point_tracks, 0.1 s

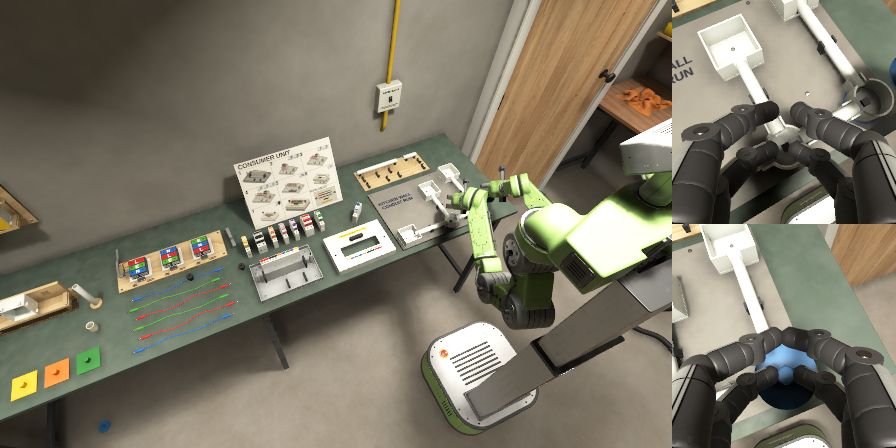R 648 -141 1558, -4 -2 100, 100 -6 4, 0, tips 18 -7 144, 18 6 143, -18 14 146, -18 -12 146. L 500 -88 1519, 7 -2 100, 99 8 -7, 8, tips 18 12 147, 18 -12 147, -18 -12 147, -18 12 147. Base. Camera 2161, -1 -60 -80
0: (501.2, 187.6, 1.438)
1: (485.1, 189.9, 1.558)
2: (489.7, 189.6, 1.558)
3: (0.018, -0.007, 0.144)
4: (0.018, 0.006, 0.143)
5: (-0.018, 0.014, 0.146)
6: (-0.018, -0.012, 0.146)
10: (463.5, 200.6, 1.400)
11: (458.9, 202.0, 1.518)
12: (452.1, 201.5, 1.520)
13: (0.018, 0.012, 0.147)
14: (0.018, -0.012, 0.147)
15: (-0.018, -0.012, 0.147)
16: (-0.018, 0.012, 0.147)
base: (0.000, 0.000, 0.000)

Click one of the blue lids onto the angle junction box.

0: (499.3, 189.8, 1.448)
1: (483.4, 191.9, 1.568)
2: (488.0, 191.6, 1.568)
3: (0.018, -0.008, 0.144)
4: (0.018, 0.007, 0.143)
5: (-0.018, 0.005, 0.143)
6: (-0.018, -0.003, 0.142)
10: (463.5, 200.6, 1.400)
11: (458.9, 202.0, 1.518)
12: (452.0, 201.5, 1.520)
15: (-0.018, -0.011, 0.146)
